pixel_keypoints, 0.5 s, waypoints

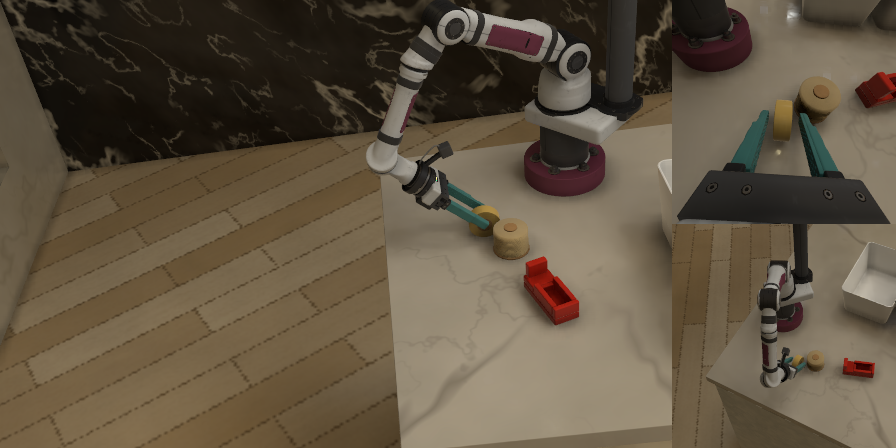R 290 -19 1865, 83 44 34, 0 61 -79, 44. Camera 1212, -15 -78 -61

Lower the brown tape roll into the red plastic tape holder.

R596445500642480492644490509
